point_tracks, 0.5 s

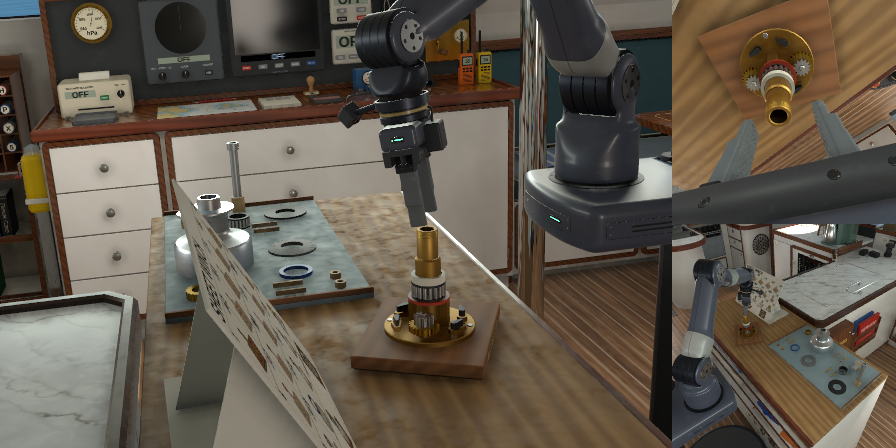R 114 -19 1105, 21 95 25, 30 -30 91, 55. Base. Camera 1368, -6 -95 -30
0: (404.7, 119.4, 1.076)
1: (415.9, 217.3, 1.071)
2: (427.7, 200.9, 1.139)
base: (0.000, 0.000, 0.000)

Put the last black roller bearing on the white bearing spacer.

0: (368.9, 36.4, 1.117)
1: (370.6, 131.3, 1.117)
2: (390.0, 120.1, 1.182)
